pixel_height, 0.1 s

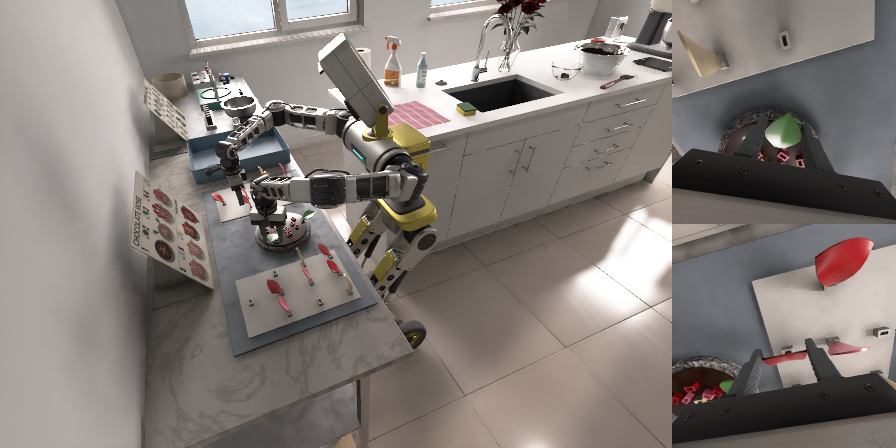R -421 810 1137, 0 100 1, -38 0 92, 58. L -257 815 896, -1 100 -3, -99 0 11, 44. Base. Camera 895, -3 65 76, 100 5 0

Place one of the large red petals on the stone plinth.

R239197085500500500496 L272238080494501502496 B500500500
